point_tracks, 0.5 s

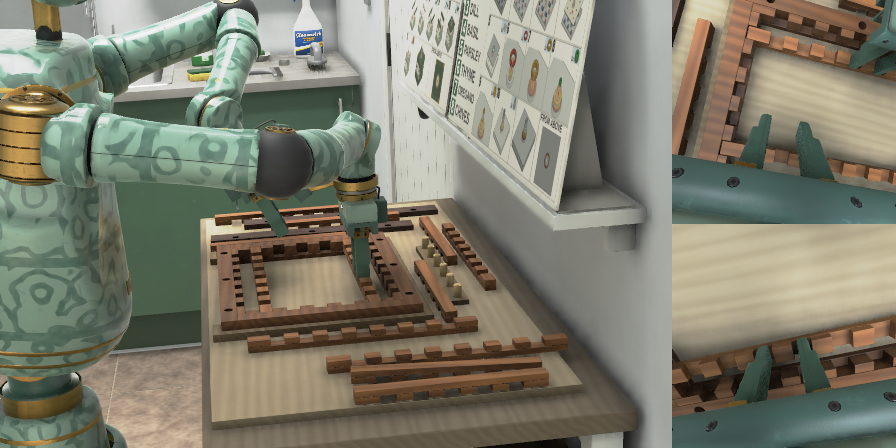R 40 72 1769, 7 95 29, -12 -28 95, 30. L -94 3 1848, 48 83 29, 12 27 -96, 29. Base. Camera 606, -5 -96 -28
0: (355.6, 195.4, 1.734)
1: (362.7, 273.6, 1.745)
2: (358.2, 263.6, 1.792)
10: (241.3, 163.8, 1.813)
11: (279.4, 228.9, 1.825)
12: (277.3, 221.0, 1.871)
base: (0.000, 0.000, 0.000)

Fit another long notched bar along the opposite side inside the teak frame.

0: (356.2, 187.4, 1.727)
1: (363.0, 265.9, 1.738)
2: (359.0, 256.3, 1.784)
10: (243.3, 164.1, 1.814)
11: (281.3, 229.2, 1.825)
12: (279.2, 221.3, 1.872)
